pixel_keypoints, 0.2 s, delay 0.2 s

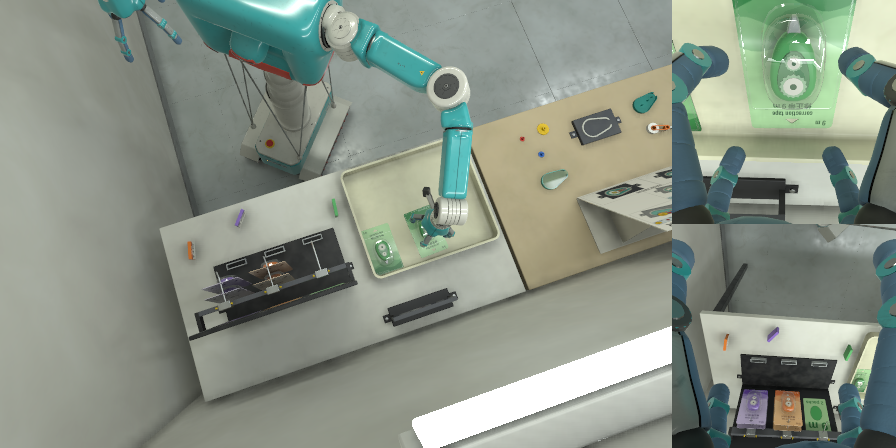R -393 -405 772, -1 15 99, 93 37 -5, 126, tips 0 -73 123, 72 0 123, 0 72 123, -72 0 123. L 281 11 1130, 0 20 98, 42 -89 18, 89, tips 0 51 123, 52 0 123, 0 -51 123, -51 0 123. Base. Camera 1201, 0 -15 -99

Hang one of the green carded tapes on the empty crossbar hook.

R275141500 L607494501602480500589528503t500500500i499500500m500500500r500500500 B500500500
